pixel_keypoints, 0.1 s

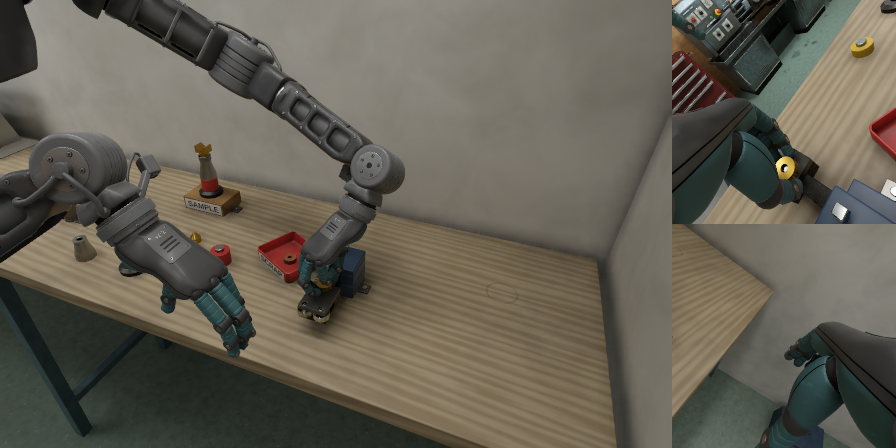R -161 117 540, 1 83 56, 92 22 -34, 96, tips 15 -12 123, 21 106 124, 4 106 125, -13 107 122. L -21 103 780, 2 83 56, 80 -35 49, 27, tips 18 -26 124, 24 -67 125, 6 -70 125, -10 -43 56. Base. Camera 597, -1 -83 -56

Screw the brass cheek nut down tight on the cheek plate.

R350522500 L485501499491573504483595492t500500500i500500500m500500500r500500500 B500500500
